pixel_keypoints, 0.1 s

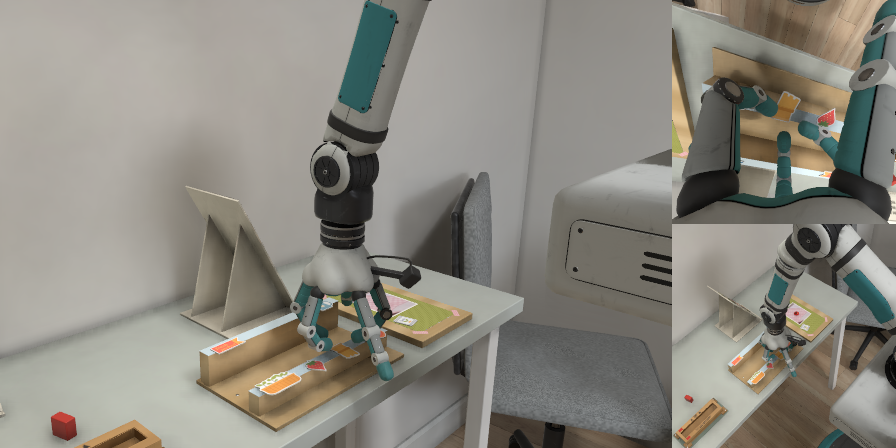R 4 167 879, -3 96 29, -98 4 -20, 34, tips 0 -25 132, 112 -36 130, 15 21 133, -15 20 133, -112 -37 129. Base. Camera 451, 2 -96 -28

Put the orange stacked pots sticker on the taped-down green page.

R505560502521677501483681502t500500500i501500499m500500501r500500500l500500500 B500500500
